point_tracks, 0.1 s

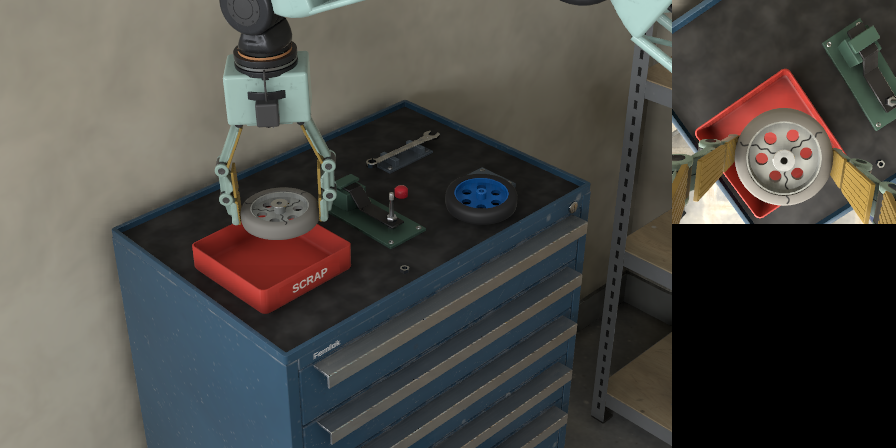R -86 -24 1705, 5 84 54, 100 -4 -3, 119. Camera 1001, -3 -84 -54
0: (272.3, 137.3, 1.640)
1: (233.2, 209.0, 1.707)
2: (324.4, 205.0, 1.703)

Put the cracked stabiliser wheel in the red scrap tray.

0: (264.2, 150.9, 1.644)
1: (227.4, 220.2, 1.712)
2: (311.3, 219.5, 1.706)
